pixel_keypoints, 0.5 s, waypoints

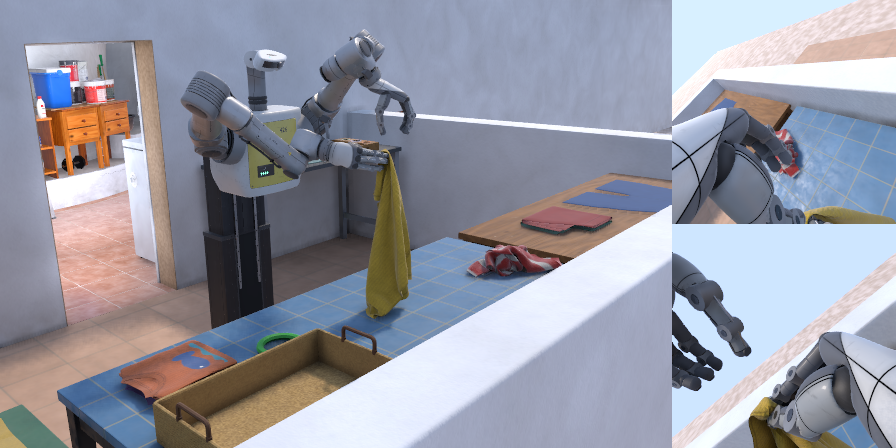R 132 -187 1883, 94 16 31, 26 26 -93, 0, tips 17 40 135, 25 54 136, 10 56 137, -11 51 132. L 164 -265 1852, 3 96 28, -96 11 -27, 50, tips 13 -18 134, 25 -84 135, 7 -84 135, -11 -84 132. Base. Camera 810, -3 -96 -28

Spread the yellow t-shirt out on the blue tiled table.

R506389500t506541478i493478488m495484491r500500500 L566282512556346516577345508t500500500i500500500m500500500r500500500 B500500500
